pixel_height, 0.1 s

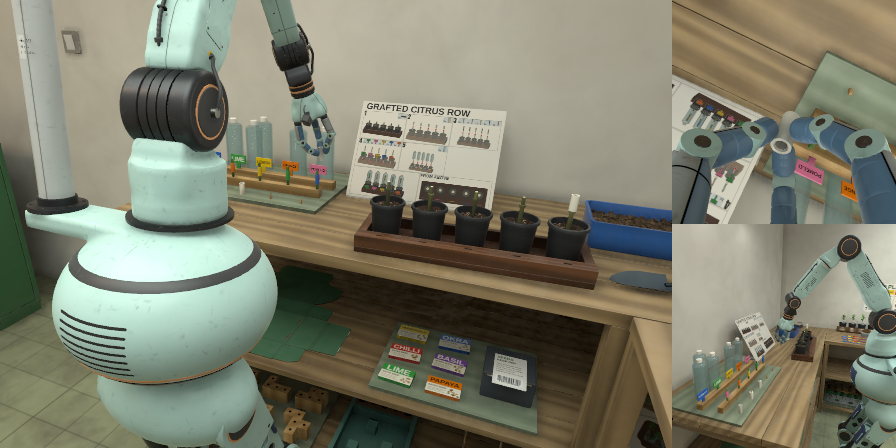R -34 292 1191, 28 94 18, -85 15 51, 11, tips 0 -13 146, 12 7 146, -12 7 146. Base. Camera 474, 1 39 92, 100 -2 0

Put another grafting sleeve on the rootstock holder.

R338146193499503500489t500506498i493497496m507495496 B500500500
